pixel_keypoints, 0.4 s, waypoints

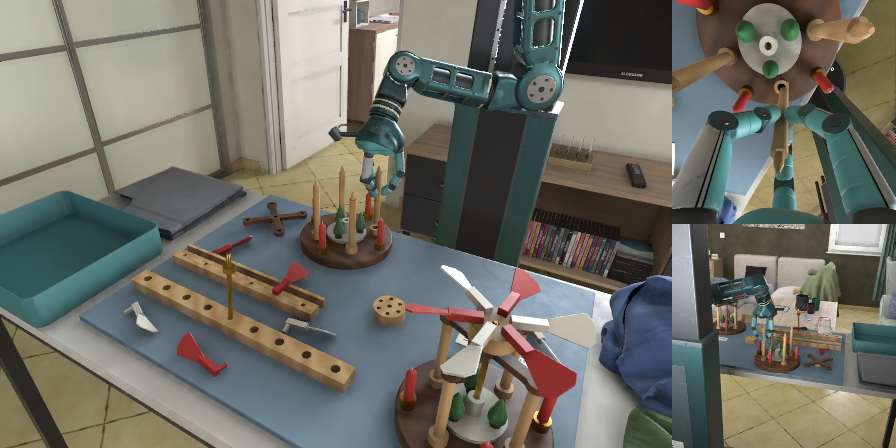R 89 -76 949, 0 85 52, 59 -42 69, 8, tips 0 -13 151, 8 5 152, -12 7 152. Base. Camera 566, 1 -86 -52

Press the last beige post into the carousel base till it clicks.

R543368499537449502542444497t500515491i481490487m519487487 B500500500
